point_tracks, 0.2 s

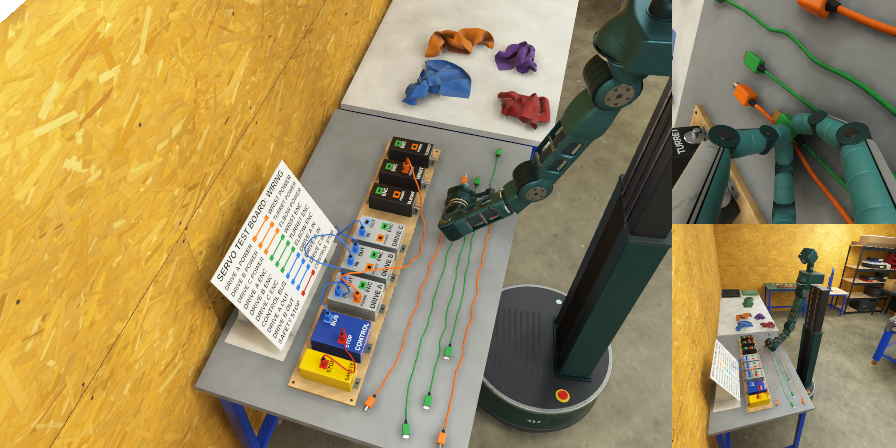R 406 -82 2003, 25 -9 96, -21 97 15, 6, tips 0 -1 145, 15 9 152, -13 8 151. Base. Camera 1556, -5 -62 -78
0: (459.7, 199.6, 1.887)
1: (463.0, 193.5, 2.001)
2: (461.1, 201.4, 2.005)
3: (0.000, -0.001, 0.145)
4: (0.015, 0.009, 0.152)
5: (-0.013, 0.008, 0.151)
base: (0.000, 0.000, 0.000)

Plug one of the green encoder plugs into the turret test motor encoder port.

0: (460.6, 199.9, 1.890)
1: (464.1, 194.8, 2.004)
2: (462.6, 200.9, 2.007)
4: (-0.007, -0.004, 0.139)
5: (0.007, -0.004, 0.139)
